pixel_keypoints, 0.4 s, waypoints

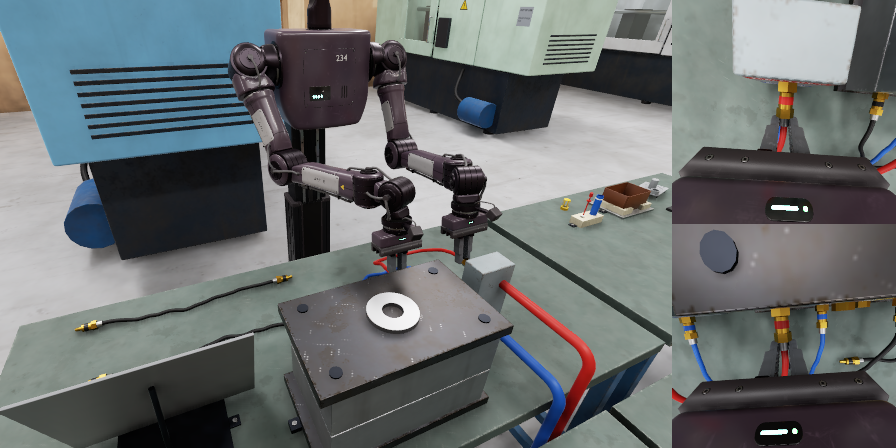R 148 127 907, 6 94 35, -92 19 -36, 13. L 331 88 978, 6 94 35, -92 19 -35, 13. Base. Camera 1586, 1 -86 -51

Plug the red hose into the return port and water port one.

R559509500568574503552581497 L627485501617553498632547503 B502500499
